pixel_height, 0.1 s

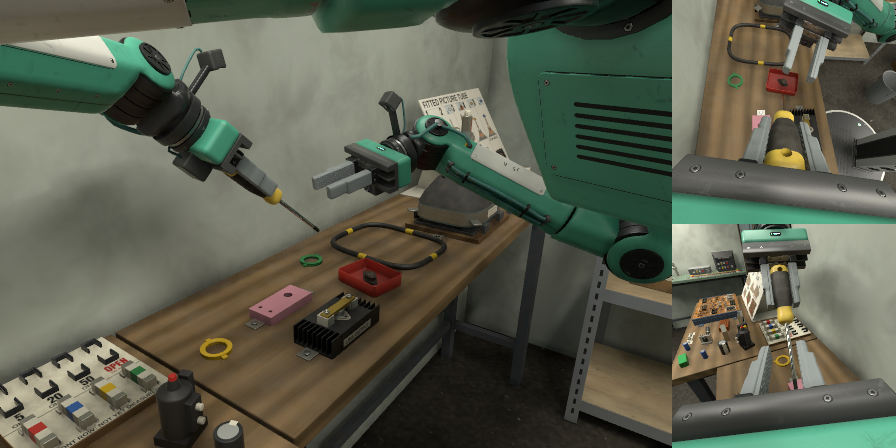R -14 206 707, -81 20 -54, -57 -11 81, 30. L -107 184 646, 56 68 47, 66 -3 -75, 31. Camera 414, 0 35 94, 100 0 0

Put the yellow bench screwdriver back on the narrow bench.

R318177219497500507500 L252183229503497495469
